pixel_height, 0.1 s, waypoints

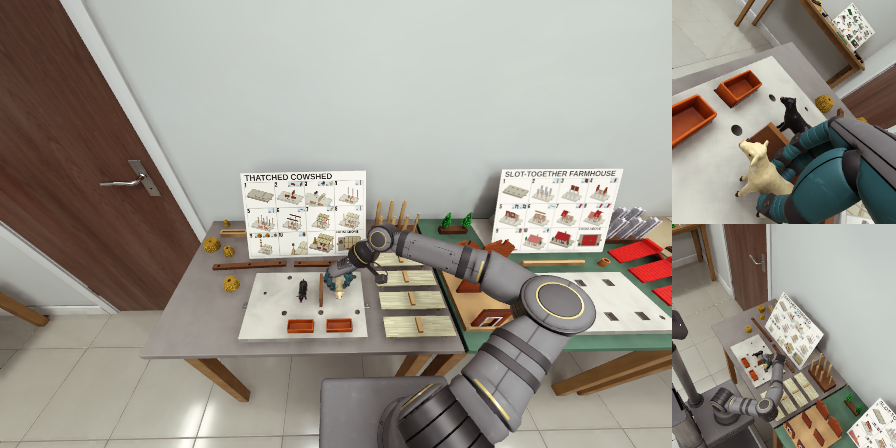R 7 587 372, -1 100 0, -100 -1 -4, 17, tips 12 23 104, 20 52 105, 5 53 106. Base. Camera 662, 0 68 74, 100 0 0

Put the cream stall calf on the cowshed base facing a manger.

R337287064500500499486t502514496i499493498m499492496 B500500500
